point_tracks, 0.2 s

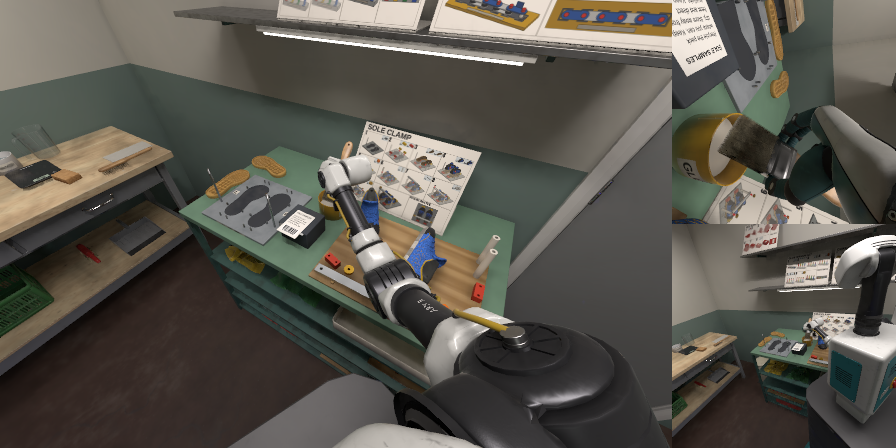R -2 -148 862, 24 7 97, -90 -36 25, 45, tips 15 16 124, 24 76 125, 6 77 125, -10 43 56, -22 42 51. Base. Head -30 45. Camera 670, 0 -70 -71
0: (324.8, 170.8, 0.745)
1: (342.8, 183.3, 0.854)
2: (326.0, 177.4, 0.870)
3: (0.015, 0.016, 0.124)
4: (0.024, 0.076, 0.125)
5: (0.006, 0.077, 0.125)
6: (-0.010, 0.043, 0.056)
7: (-0.022, 0.042, 0.051)
base: (0.000, 0.000, 0.000)
head: (-0.524, 0.785)

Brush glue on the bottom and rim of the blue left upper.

0: (325.2, 168.4, 0.755)
1: (341.2, 175.5, 0.866)
2: (327.7, 172.2, 0.876)
3: (0.017, 0.047, 0.116)
4: (0.023, 0.060, 0.121)
5: (0.006, 0.062, 0.121)
7: (-0.021, 0.041, 0.052)
head: (-0.522, 0.784)
